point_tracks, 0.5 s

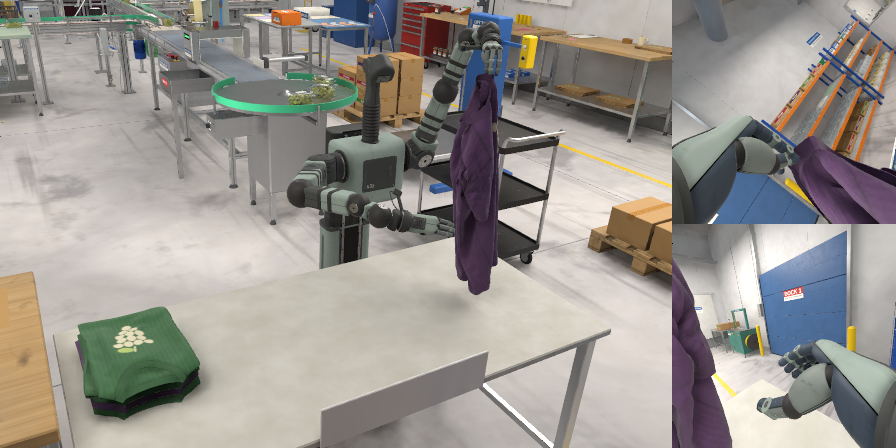R 316 7 1792, 67 19 72, 71 9 -69, 49, tips 12 9 105, 17 70 106, 3 70 105, -11 71 102. L 453 -449 1794, -7 99 -16, 7 16 98, 0, tips 9 -39 104, 17 -32 101, 8 -48 108, -10 -38 102. Base. Camera 1925, 2 -90 -43
0: (418.3, 217.5, 1.706)
1: (431.8, 224.2, 1.816)
2: (451.4, 226.4, 1.768)
3: (0.012, 0.009, 0.105)
4: (0.017, 0.070, 0.106)
5: (0.003, 0.070, 0.105)
6: (-0.011, 0.071, 0.102)
10: (488.7, 34.1, 1.813)
11: (486.9, 73.2, 1.804)
12: (488.1, 70.5, 1.785)
13: (0.009, -0.039, 0.104)
14: (0.017, -0.032, 0.101)
15: (0.008, -0.048, 0.108)
16: (-0.010, -0.038, 0.102)
base: (0.000, 0.000, 0.000)

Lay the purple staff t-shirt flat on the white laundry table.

0: (421.6, 221.1, 1.707)
1: (435.6, 225.4, 1.817)
2: (455.0, 229.2, 1.768)
3: (0.013, 0.008, 0.105)
5: (0.003, 0.071, 0.105)
10: (488.7, 34.0, 1.813)
11: (486.9, 73.1, 1.804)
12: (488.1, 70.3, 1.785)
13: (0.017, -0.068, 0.087)
14: (0.015, -0.023, 0.095)
15: (0.004, -0.033, 0.100)
16: (-0.010, -0.039, 0.102)
